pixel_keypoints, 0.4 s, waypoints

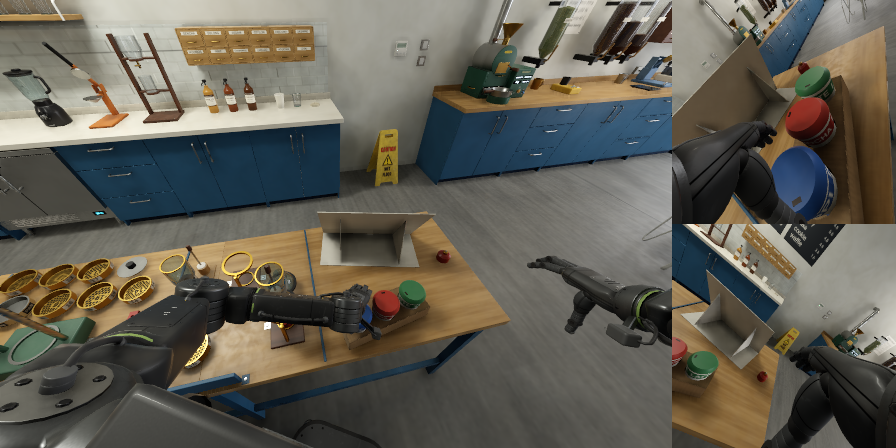R 428 144 452, -4 57 82, -3 -82 56, 81, tips 12 -24 96, 18 103 96, 3 103 97, -10 103 94, -24 99 77. L 72 263 673, 0 71 70, -44 63 -64, 81, tips 13 26 94, 18 -105 93, 3 -102 97, -10 -104 94, -25 -102 73. Base. Head 16 44. Camera 1591, 0 -72 -69

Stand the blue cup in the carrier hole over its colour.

R772570500724644500696570500t500500500i500500499m500500500r500500500l499501499 L520556402506614419529577411t500498502i500503503m500499499r500500500l501503503 B500500500 E497500
